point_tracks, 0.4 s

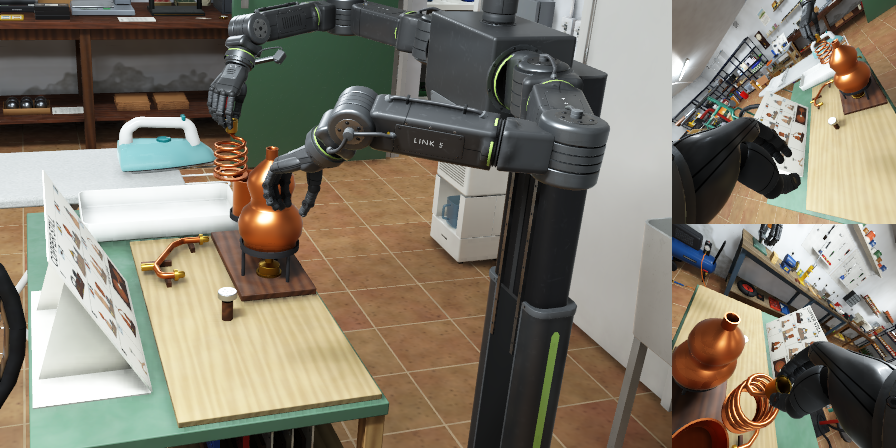R -218 -216 1836, -7 92 38, -34 34 -88, 16, tips 13 28 104, 17 57 105, 3 55 105, -10 50 102, -23 52 92. L -64 -29 1343, -13 89 43, 79 36 -50, 22, tips 13 -22 104, 18 -57 105, 3 -57 105, -11 -57 102, -23 -59 92. Base. Camera 856, 6 -92 -39
0: (232.9, 64.0, 1.791)
1: (235.2, 118.5, 1.852)
2: (227.7, 122.5, 1.821)
3: (0.013, 0.028, 0.104)
4: (0.017, 0.057, 0.105)
5: (0.003, 0.055, 0.105)
6: (-0.010, 0.050, 0.102)
7: (-0.023, 0.052, 0.092)
10: (302.5, 131.3, 1.291)
11: (304.1, 209.1, 1.332)
12: (283.3, 199.7, 1.353)
13: (0.013, -0.022, 0.104)
14: (0.018, -0.057, 0.105)
15: (0.003, -0.057, 0.105)
16: (-0.011, -0.057, 0.102)
17: (-0.023, -0.059, 0.092)
base: (0.000, 0.000, 0.000)

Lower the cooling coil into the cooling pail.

0: (253.5, 62.7, 1.859)
1: (254.2, 116.1, 1.914)
2: (250.6, 118.4, 1.896)
3: (0.016, 0.055, 0.092)
4: (0.017, 0.038, 0.099)
5: (0.004, 0.045, 0.101)
10: (302.5, 131.2, 1.291)
11: (304.1, 209.1, 1.332)
12: (283.3, 199.6, 1.353)
